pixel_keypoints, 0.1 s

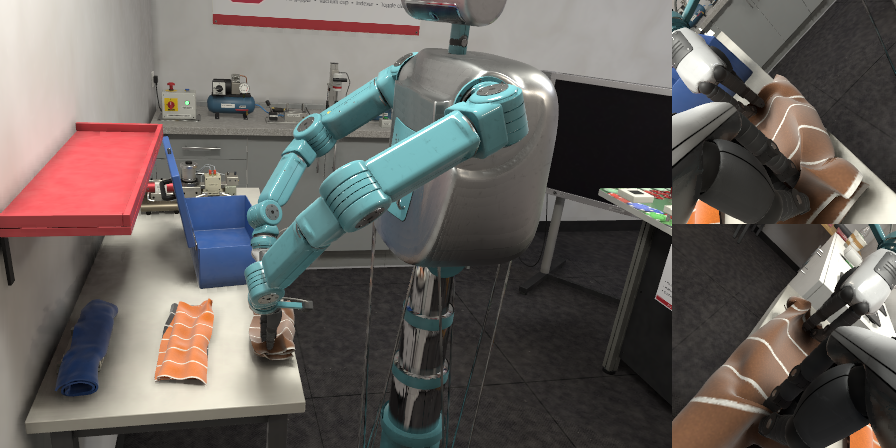R -162 198 1418, -6 93 37, 11 37 -92, 0, tips 15 32 124, 21 45 124, 4 45 125. L -145 253 1280, -6 93 37, 11 38 -92, 1, tips 14 -32 125, 21 -48 125, 3 -47 125. Base. Camera 768, 6 -93 -37

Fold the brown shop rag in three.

R434560503433623503432629503t502519494i498489495m501495497 L434606504433680507433674502t503478493i498513494m502506497 B500500500
